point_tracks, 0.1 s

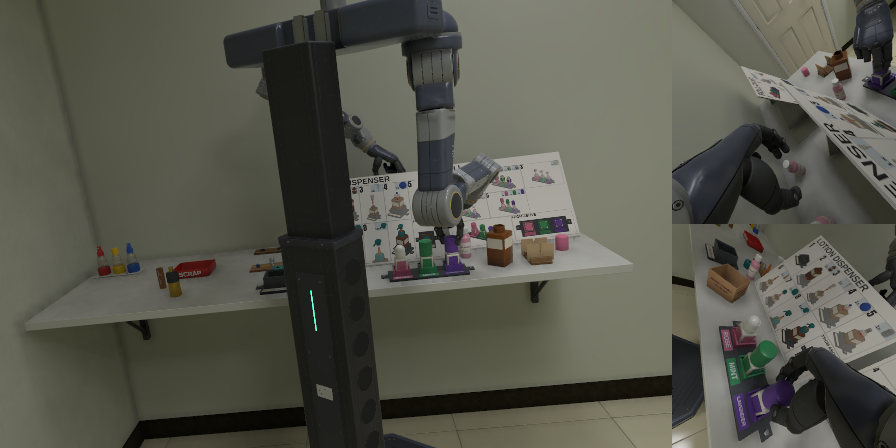R 332 46 1487, 12 96 24, -65 -11 75, 30, tips 15 23 124, 24 67 126, 6 68 125, -10 43 56, -22 42 51. L 185 -146 1796, 12 96 25, -99 9 13, 50, tips 16 -14 124, 24 -79 125, 6 -79 125, -10 -40 66, -21 -39 60. Base. Camera 532, -12 -96 -24
0: (446.8, 198.5, 1.458)
1: (456.5, 239.9, 1.469)
2: (442.5, 237.6, 1.506)
3: (0.015, 0.023, 0.124)
4: (0.024, 0.067, 0.126)
5: (0.006, 0.068, 0.125)
6: (-0.010, 0.043, 0.056)
7: (-0.022, 0.042, 0.051)
10: (384.6, 147.1, 1.766)
11: (378.0, 182.3, 1.800)
12: (397.9, 180.2, 1.791)
13: (0.016, -0.014, 0.124)
14: (0.024, -0.079, 0.125)
15: (0.006, -0.079, 0.125)
16: (-0.010, -0.040, 0.066)
17: (-0.021, -0.039, 0.060)
base: (0.000, 0.000, 0.000)

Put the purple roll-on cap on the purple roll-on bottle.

0: (446.8, 198.8, 1.458)
1: (454.4, 239.8, 1.474)
2: (444.5, 238.2, 1.500)
3: (0.017, 0.045, 0.118)
4: (0.022, 0.056, 0.122)
5: (0.006, 0.059, 0.122)
7: (-0.021, 0.042, 0.051)
10: (384.5, 147.2, 1.766)
11: (377.9, 182.3, 1.801)
12: (397.9, 180.3, 1.791)
14: (0.024, -0.080, 0.125)
17: (-0.021, -0.039, 0.059)
